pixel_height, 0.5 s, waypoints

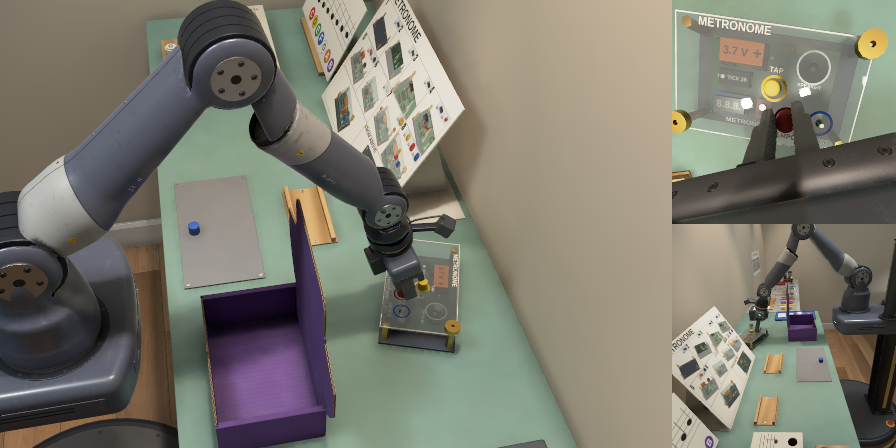R 140 987 827, 27 96 8, 30 0 -95, 19. Base. Camera 1054, 2 71 70, 100 -3 0

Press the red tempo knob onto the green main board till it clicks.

R406284070500500501482 B500500500
